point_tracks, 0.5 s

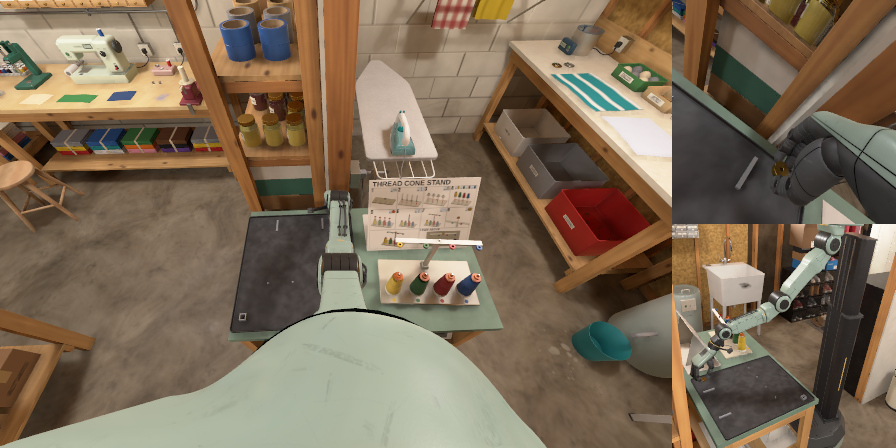R -21 -44 1138, 0 58 82, -8 -81 58, 20, tips 19 36 148, 31 75 150, 8 75 149, -14 50 70. Base. Head 12 54. Camera 1786, 0 -58 -81
0: (329.7, 194.3, 1.040)
1: (330.4, 216.6, 1.127)
2: (329.8, 209.3, 1.150)
3: (0.019, 0.036, 0.148)
4: (0.031, 0.075, 0.150)
5: (0.008, 0.075, 0.149)
6: (-0.014, 0.050, 0.070)
base: (0.000, 0.000, 0.000)
head: (0.201, 0.949)

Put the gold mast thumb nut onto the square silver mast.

0: (329.7, 191.7, 1.029)
1: (330.2, 213.1, 1.119)
2: (329.8, 208.5, 1.134)
3: (0.021, 0.048, 0.144)
4: (0.030, 0.069, 0.148)
5: (0.008, 0.070, 0.148)
6: (-0.013, 0.051, 0.068)
